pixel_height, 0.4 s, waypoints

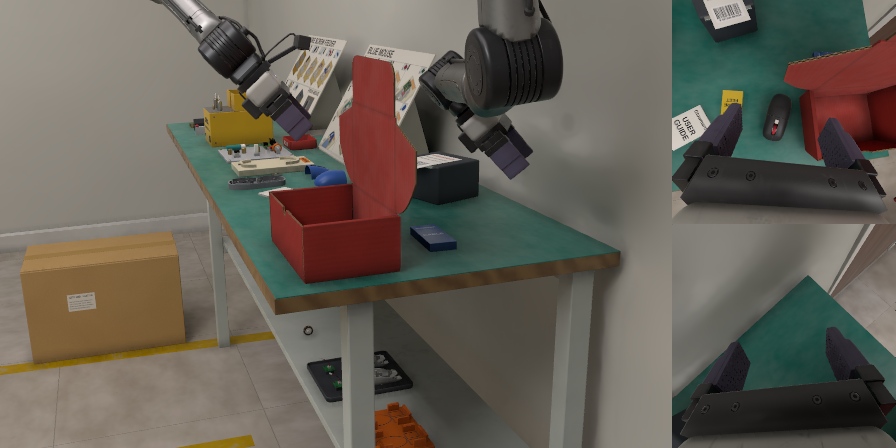R 291 269 1253, 64 74 -19, -29 0 -96, 94. L -69 213 1334, 67 74 4, 6 0 -100, 94. Base. Camera 395, -1 28 96, 100 3 0

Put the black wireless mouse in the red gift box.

R518159126500500500500 L299123182500500500500 B506529460
